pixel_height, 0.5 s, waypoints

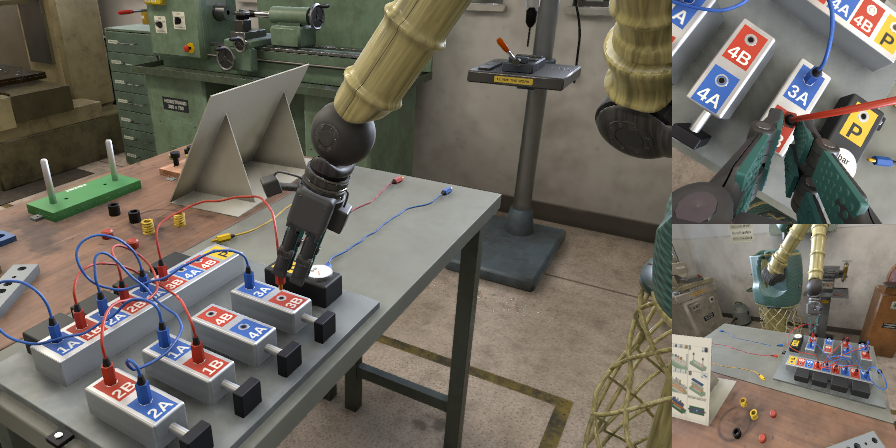R -70 431 777, -34 94 11, 26 -2 96, 14. Camera 548, 0 42 91, 100 1 0

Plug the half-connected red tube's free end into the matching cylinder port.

R292273104500500500486
